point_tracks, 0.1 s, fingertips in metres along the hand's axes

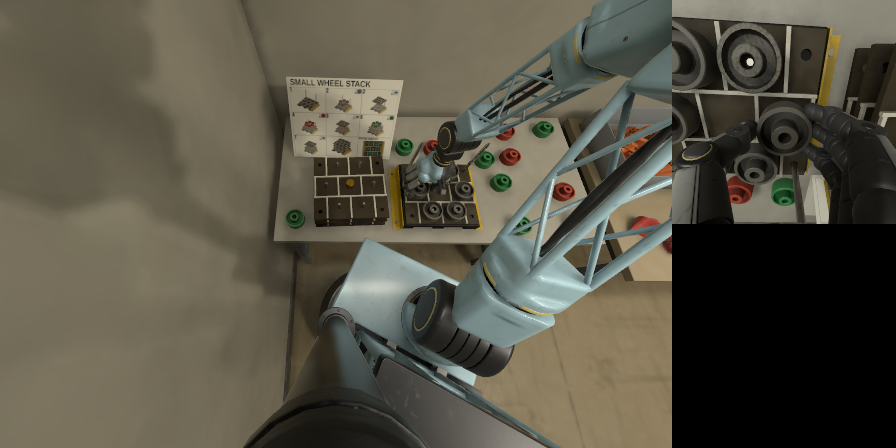R 318 -139 862, -2 33 94, -100 -1 -1, 68, tips 0 -46 176, 30 34 177, 0 46 178, -30 35 178. Base. Camera 869, 0 -33 -94
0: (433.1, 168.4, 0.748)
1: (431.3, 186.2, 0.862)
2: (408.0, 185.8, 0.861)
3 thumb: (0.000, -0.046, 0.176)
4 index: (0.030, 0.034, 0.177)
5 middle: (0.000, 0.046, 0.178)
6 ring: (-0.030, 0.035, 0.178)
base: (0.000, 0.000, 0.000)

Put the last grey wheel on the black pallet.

0: (431.8, 170.2, 0.758)
1: (428.3, 187.5, 0.872)
2: (409.1, 187.2, 0.871)
3 thumb: (0.000, -0.024, 0.171)
4 index: (0.030, 0.026, 0.176)
5 middle: (0.000, 0.026, 0.175)
6 ring: (-0.030, 0.025, 0.176)
